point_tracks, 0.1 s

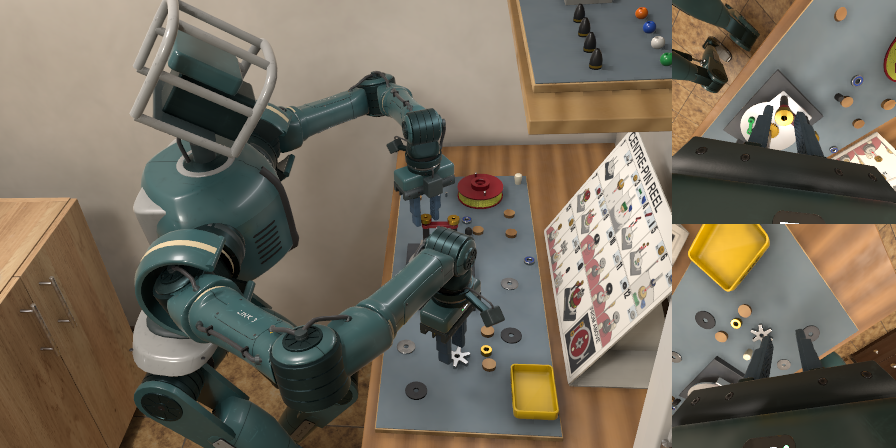R 191 204 1142, 11 79 60, -61 53 -58, 33. L 182 -16 1407, 11 79 60, 91 -32 26, 31. Base. Camera 976, -11 -79 -60
0: (449.9, 294.0, 1.070)
1: (458.9, 336.7, 1.158)
2: (442.5, 357.1, 1.127)
10: (422.8, 165.8, 1.335)
11: (435.5, 211.4, 1.414)
12: (413.7, 219.3, 1.401)
base: (0.000, 0.000, 0.000)

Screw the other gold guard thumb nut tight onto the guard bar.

0: (450.1, 293.8, 1.070)
1: (459.1, 336.6, 1.157)
2: (442.7, 357.0, 1.127)
10: (422.8, 166.1, 1.335)
11: (436.4, 211.5, 1.414)
12: (412.9, 219.9, 1.401)
